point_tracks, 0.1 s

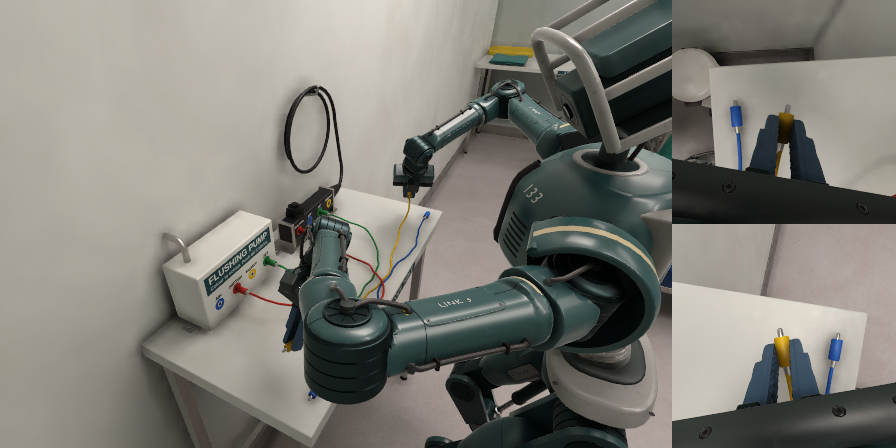R 223 -94 1195, 5 45 89, 100 4 -8, 13. L -78 213 719, -32 93 19, -70 -37 61, 13. Base. Camera 1508, -1 -84 -55
0: (413.1, 169.5, 1.089)
1: (402.7, 192.0, 1.197)
2: (413.6, 192.4, 1.194)
10: (313.0, 280.5, 0.697)
11: (287.0, 334.6, 0.729)
12: (298.4, 344.4, 0.709)
base: (0.000, 0.000, 0.000)

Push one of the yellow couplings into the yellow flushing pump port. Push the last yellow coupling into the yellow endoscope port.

0: (411.0, 163.2, 1.075)
1: (400.0, 186.8, 1.181)
2: (406.5, 186.6, 1.182)
10: (313.2, 267.6, 0.697)
11: (287.0, 320.7, 0.733)
12: (292.4, 327.2, 0.719)
